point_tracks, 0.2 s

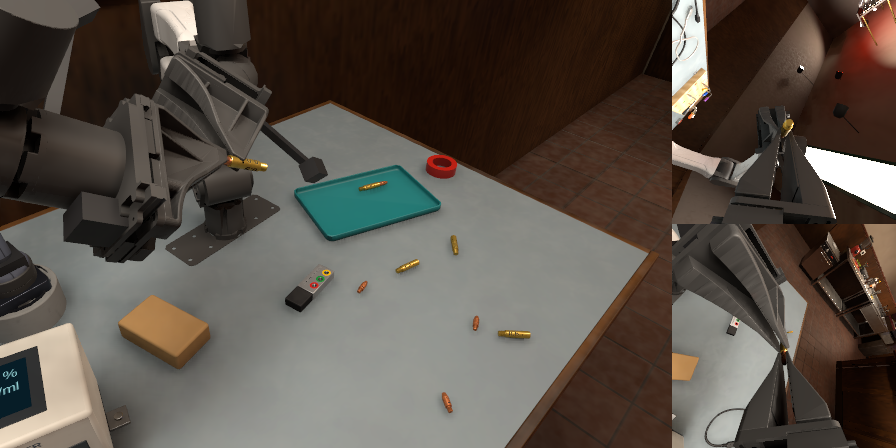R -104 -57 416, 67 17 72, 69 -48 -54, 6. L -88 -60 443, -1 50 -87, 56 -72 -42, 9. Camera 527, 5 -78 -62
0: (55.8, 106.9, 0.329)
1: (201.9, 163.4, 0.423)
2: (219.6, 145.9, 0.408)
10: (256.2, 114.9, 0.547)
11: (243.9, 143.5, 0.437)
12: (228.6, 168.6, 0.449)

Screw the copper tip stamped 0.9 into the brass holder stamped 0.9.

0: (52.5, 110.2, 0.331)
1: (198.1, 170.3, 0.425)
2: (220.9, 136.9, 0.407)
10: (256.2, 114.9, 0.547)
11: (242.6, 145.6, 0.438)
12: (229.9, 166.5, 0.448)
